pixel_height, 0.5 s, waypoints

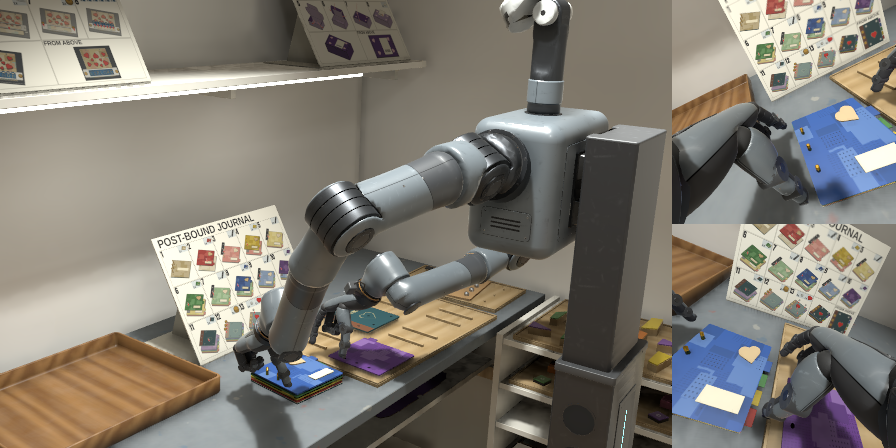R 7 747 1667, -19 96 -18, -63 2 78, 51, tips 17 1 124, 28 92 125, 6 43 74, -13 41 67. L -122 752 1528, 18 96 20, 79 -2 -61, 64, tips 16 9 123, 28 -100 125, 6 -44 75, -13 -40 66. Base. Camera 806, 1 27 96, 100 -3 0

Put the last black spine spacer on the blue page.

R350321078501522496470t500521500i498479500m500500499r500499499 L265363074500500500501t500500500i500499500m500500500r500500500 B500500500
